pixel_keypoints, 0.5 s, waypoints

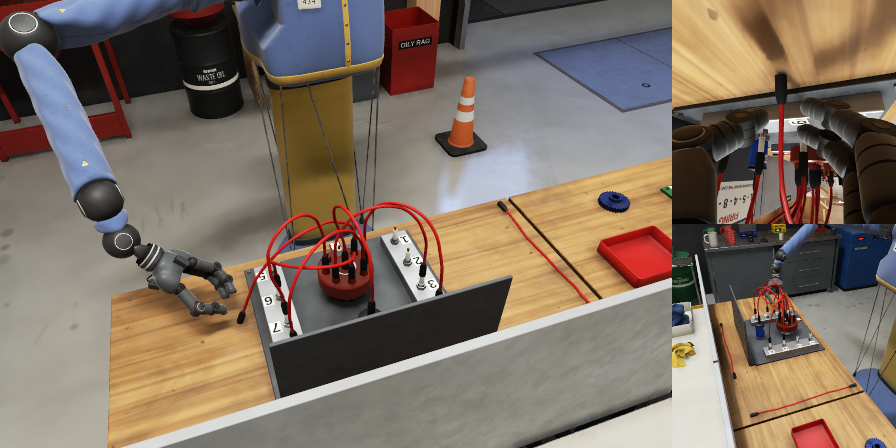R -272 179 1193, 73 54 42, 8 -68 73, 30, tips 0 -27 177, 15 26 178, -15 25 178. Base. Camera 1003, -4 -74 -67

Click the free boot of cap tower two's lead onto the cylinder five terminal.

R346577504385625506390605502t500499500i500500500m500500500 B500500500
